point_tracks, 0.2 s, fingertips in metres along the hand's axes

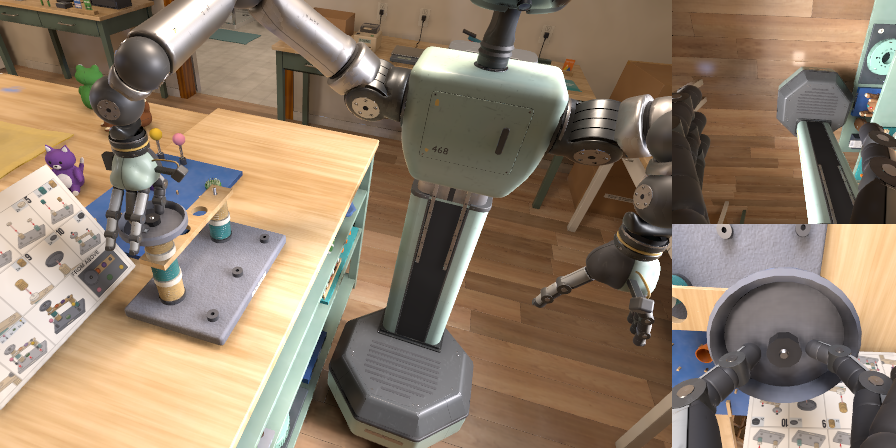R -356 -14 798, -6 77 64, -16 62 -77, 38, tips 0 -29 145, 23 99 132, 0 26 146, -23 97 134. L 419 148 686, -6 77 63, -94 -25 22, 126, tips 0 76 145, 23 -74 147, 0 -74 147, -23 -74 147. Base. Camera 1611, 7 -77 -63
0: (134.8, 161.9, 0.722)
1: (157.6, 206.9, 0.820)
2: (142.6, 225.0, 0.776)
3 thumb: (0.000, -0.029, 0.145)
4 index: (0.023, 0.099, 0.132)
5 middle: (0.000, 0.026, 0.146)
6 ring: (-0.023, 0.097, 0.134)
10: (624.7, 260.2, 0.611)
11: (541.8, 299.1, 0.702)
12: (636.6, 325.7, 0.671)
13 thumb: (0.000, 0.076, 0.145)
14 index: (0.023, -0.074, 0.147)
15 middle: (0.000, -0.074, 0.147)
16 ring: (-0.023, -0.074, 0.147)
base: (0.000, 0.000, 0.000)

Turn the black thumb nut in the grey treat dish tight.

0: (134.8, 161.7, 0.722)
1: (151.1, 206.8, 0.819)
2: (149.5, 225.0, 0.777)
4 index: (0.023, 0.102, 0.129)
5 middle: (0.000, 0.027, 0.146)
6 ring: (-0.023, 0.102, 0.130)
10: (624.9, 260.5, 0.611)
11: (542.0, 299.4, 0.702)
12: (636.8, 326.0, 0.671)
